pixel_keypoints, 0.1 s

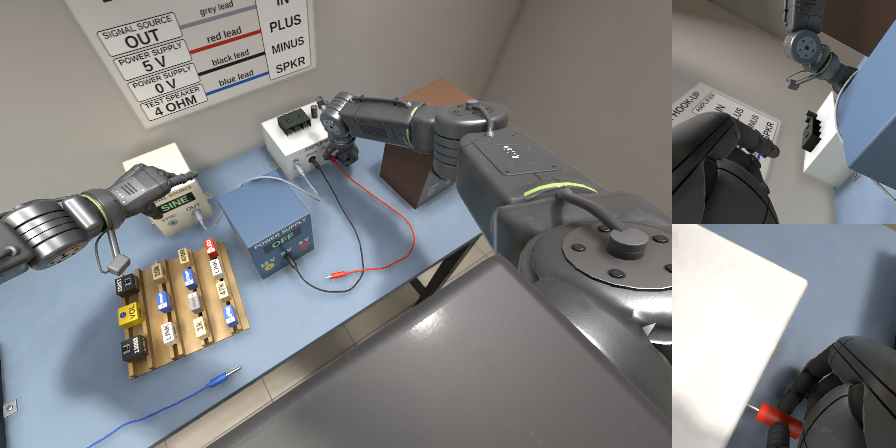R -12 -170 853, -53 43 73, 77 -11 63, 1, tips 14 28 90, 15 47 92, 5 38 53, -8 36 47, -18 35 43. L -289 -53 580, 4 -2 100, -66 75 4, 61, tips 13 11 103, 13 -89 104, 5 -37 62, -8 -34 56, -18 -33 50. Base. Head -32 57. Camera 1465, 0 -54 -84

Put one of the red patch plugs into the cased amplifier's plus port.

R520359501492403504496402498t503519490i504482487r500499500l500500500 L296445501327478500354432501t500499500i500501500m500500500r500500500l500500499 B500500500
